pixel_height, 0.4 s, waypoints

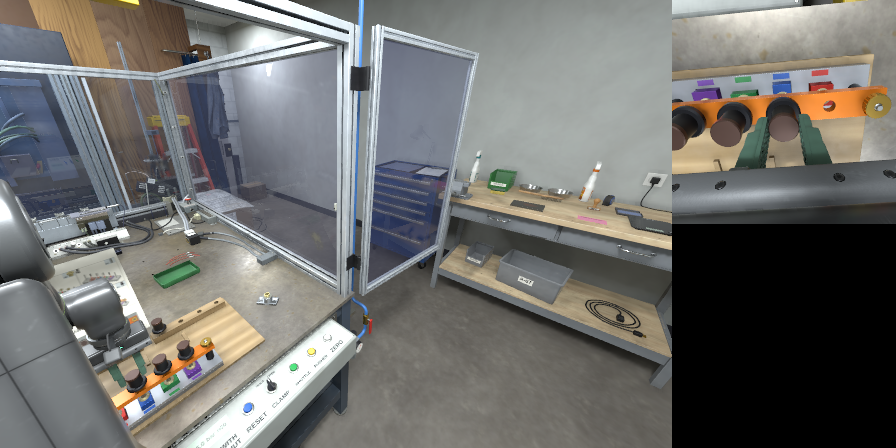R -484 576 393, 0 100 0, -67 0 -75, 29. Base. Camera 707, 0 42 91, 100 0 0

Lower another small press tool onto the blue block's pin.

R131374129500500500511 B500500500
